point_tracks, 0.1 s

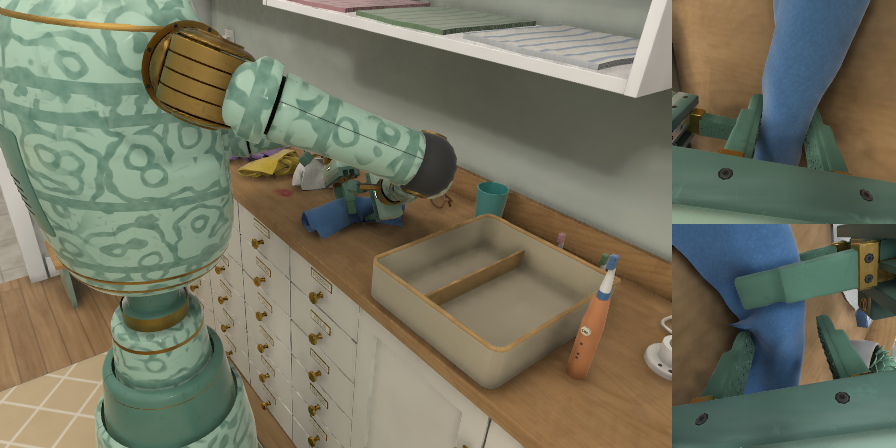R 74 -48 1222, -32 18 93, -22 -97 12, 58. L 28 -31 1219, 21 97 -11, -32 17 93, 35. Base. Camera 600, 3 -87 -49
0: (387.5, 190.3, 1.110)
1: (370.2, 218.7, 1.217)
2: (362.8, 186.7, 1.226)
10: (336.0, 160.9, 1.232)
11: (343.0, 212.2, 1.244)
12: (351.0, 207.6, 1.193)
base: (0.000, 0.000, 0.000)

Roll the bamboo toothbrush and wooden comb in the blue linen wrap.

10: (336.1, 160.8, 1.231)
11: (343.4, 212.0, 1.242)
12: (350.9, 207.6, 1.194)
